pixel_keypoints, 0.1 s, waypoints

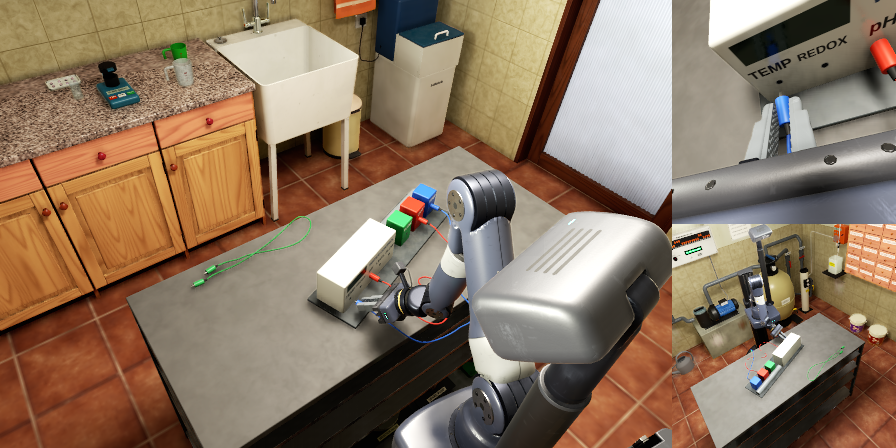R 73 207 1269, -72 15 68, 56 -46 69, 14. Base. Camera 1929, 2 -73 -69

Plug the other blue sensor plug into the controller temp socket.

R563614502525620505529614498 B500500500
